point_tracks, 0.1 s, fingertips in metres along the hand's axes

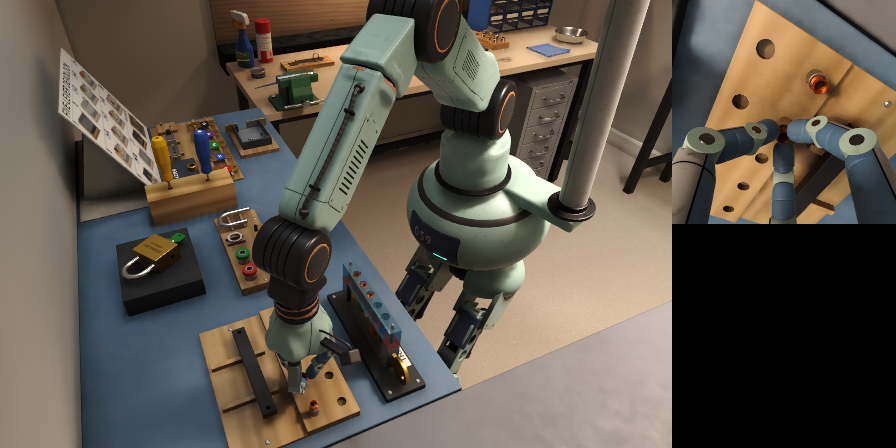R -52 231 743, 0 79 62, -92 24 -30, 9, tips 0 -13 145, 11 6 144, -10 6 144. Base. Camera 684, -1 -78 -62
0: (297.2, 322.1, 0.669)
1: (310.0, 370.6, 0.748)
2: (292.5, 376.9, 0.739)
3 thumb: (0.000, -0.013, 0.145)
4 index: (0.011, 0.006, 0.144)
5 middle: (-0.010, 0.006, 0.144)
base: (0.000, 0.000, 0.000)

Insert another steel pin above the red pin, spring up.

0: (296.5, 312.3, 0.658)
1: (306.9, 363.5, 0.735)
2: (294.4, 367.9, 0.729)
3 thumb: (0.000, -0.010, 0.144)
4 index: (0.006, 0.004, 0.142)
5 middle: (-0.007, 0.004, 0.142)
